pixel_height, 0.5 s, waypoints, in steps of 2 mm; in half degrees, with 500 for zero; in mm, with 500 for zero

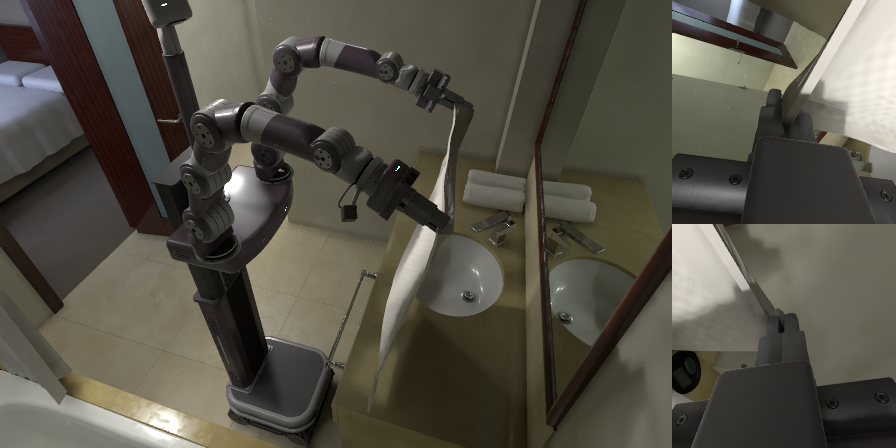R 157 461 530, 80 39 -46, 31 -92 -25, 3. L 314 476 988, 87 39 -31, -44 89 -12, 7. Camera 2094, -3 65 76, 100 4 0

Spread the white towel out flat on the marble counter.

R514236815492497480499 L515114807493499480493
